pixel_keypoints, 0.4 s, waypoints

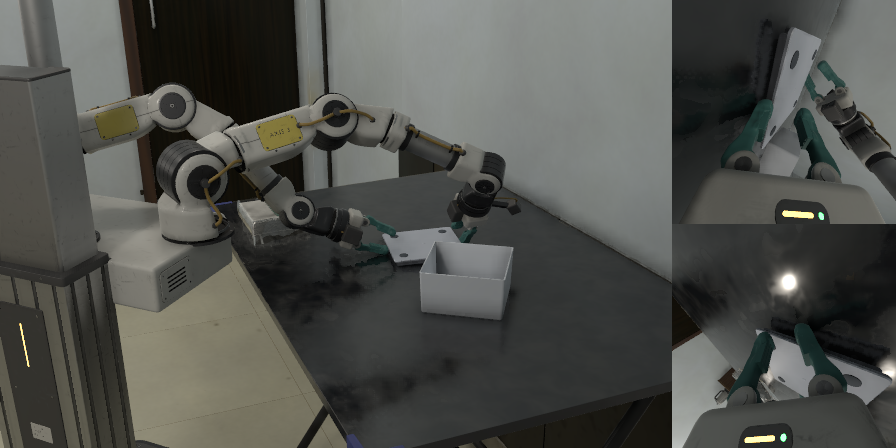R 262 14 1705, -13 57 81, 27 81 -53, 24. L 101 33 1675, 93 29 23, 35 -89 -29, 25. Camera 673, -4 -93 -36

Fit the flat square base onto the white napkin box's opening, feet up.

R643413470624457471630479473 L497452477556465475549490475
